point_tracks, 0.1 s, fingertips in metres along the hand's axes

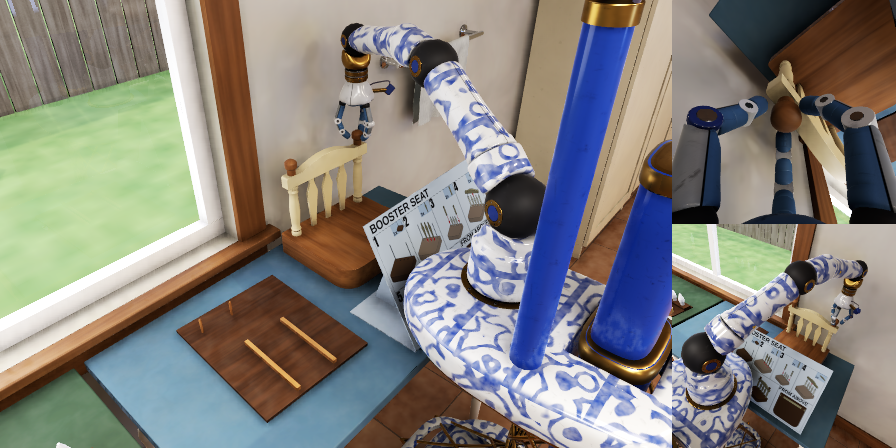R 59 -251 1442, 4 83 56, -38 53 -76, 37, tips 0 -27 147, 23 13 147, -23 13 147. Base. Camera 867, -3 -83 -55
0: (355.6, 89.2, 1.375)
1: (359.9, 127.5, 1.464)
2: (352.6, 135.7, 1.421)
3 thumb: (0.000, -0.027, 0.147)
4 index: (0.023, 0.013, 0.147)
5 middle: (-0.023, 0.013, 0.147)
base: (0.000, 0.000, 0.000)

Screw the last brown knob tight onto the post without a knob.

0: (355.8, 89.0, 1.374)
1: (359.7, 127.3, 1.463)
2: (352.9, 135.6, 1.420)
3 thumb: (0.000, -0.026, 0.147)
4 index: (0.022, 0.013, 0.147)
